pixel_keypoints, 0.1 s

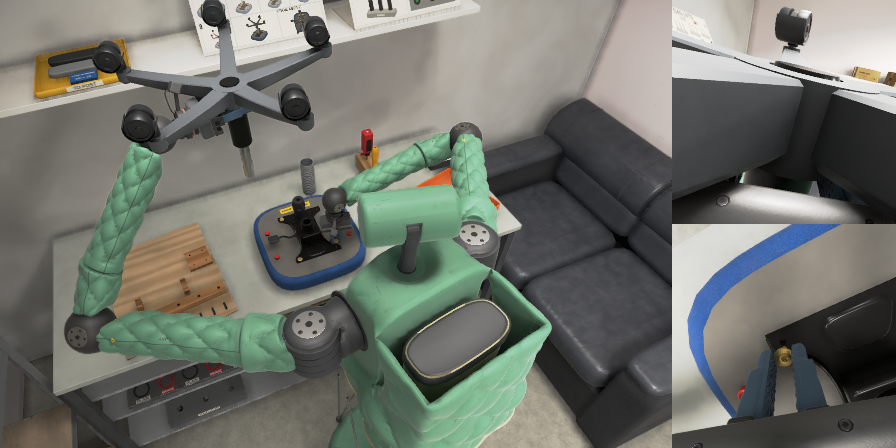R 0 58 1782, 3 68 74, -98 15 -10, 16. L -221 -288 1104, 87 -42 27, 49 64 -59, 49. Base. Camera 2251, -3 -67 -74

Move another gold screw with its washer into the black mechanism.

R498489500503520500496522501 L358341497411323500401305495 B500500500
